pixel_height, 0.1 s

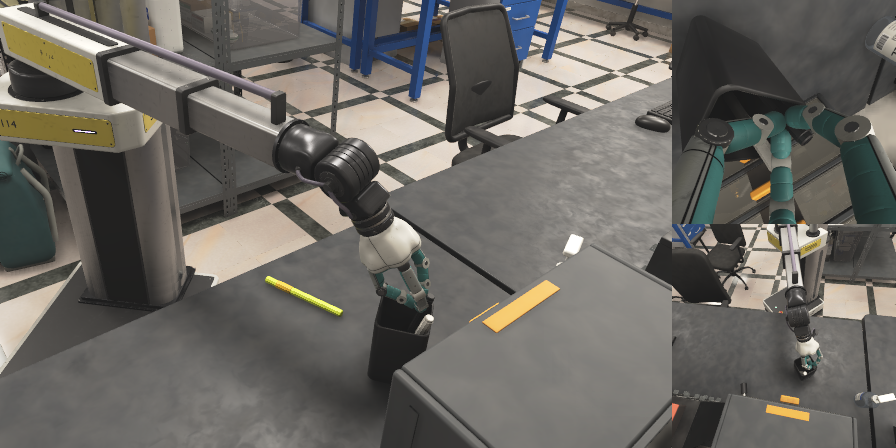R 167 608 666, 51 85 -14, 83 -53 -15, 4, tips 0 -7 144, 11 3 145, -11 3 145. Camera 746, 4 58 82, 100 -6 0

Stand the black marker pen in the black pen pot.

R417298141499500497503t500497500i501501500m499500500
